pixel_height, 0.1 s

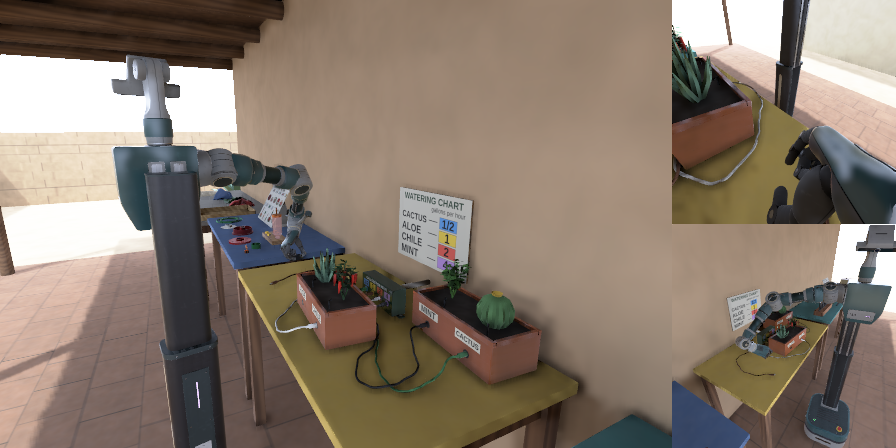R -167 511 1509, 40 86 -31, -62 0 -79, 17, tips 17 25 106, 17 69 108, 7 43 74, -10 40 66, -21 39 59. Base. Camera 626, 0 23 97, 100 1 0

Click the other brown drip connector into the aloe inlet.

R296260107502519502501t500500500i500500500m500500500r500501500l501500500 B500500500
